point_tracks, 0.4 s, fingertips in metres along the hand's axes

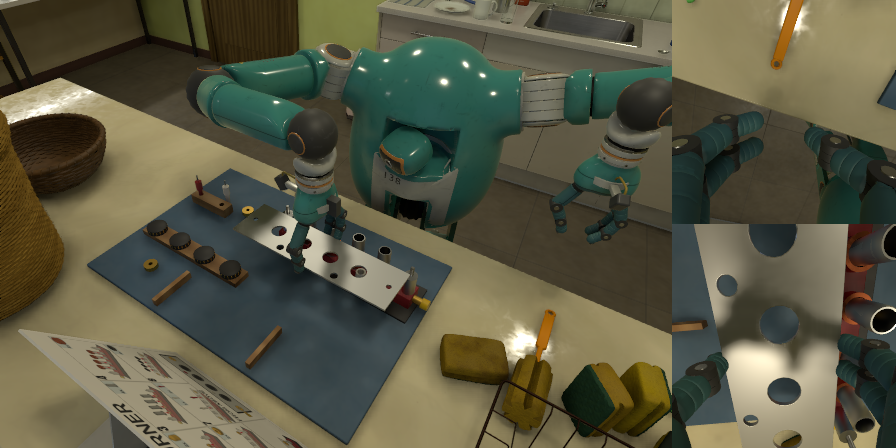R -34 42 758, -1 72 69, 57 -57 60, 84, tips 0 -52 146, 12 49 147, -12 49 147. L 426 8 739, -3 74 67, -96 -21 19, 32, tips 0 25 145, 12 -24 147, -12 -24 147. Base. Camera 683, 2 -74 -67
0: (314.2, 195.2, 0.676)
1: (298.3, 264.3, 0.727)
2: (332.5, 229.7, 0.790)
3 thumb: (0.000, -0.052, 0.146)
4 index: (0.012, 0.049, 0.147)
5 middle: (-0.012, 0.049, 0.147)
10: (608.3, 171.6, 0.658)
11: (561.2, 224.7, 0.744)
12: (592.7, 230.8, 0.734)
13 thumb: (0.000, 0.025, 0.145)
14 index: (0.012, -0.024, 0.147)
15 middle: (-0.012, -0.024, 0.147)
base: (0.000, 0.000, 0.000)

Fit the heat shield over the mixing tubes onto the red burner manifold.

0: (319.7, 194.0, 0.677)
1: (305.8, 260.3, 0.733)
2: (335.1, 230.9, 0.787)
3 thumb: (0.000, -0.014, 0.138)
4 index: (0.012, 0.016, 0.142)
5 middle: (-0.012, 0.018, 0.142)
10: (608.3, 171.5, 0.659)
11: (561.1, 224.6, 0.744)
12: (592.8, 230.8, 0.734)
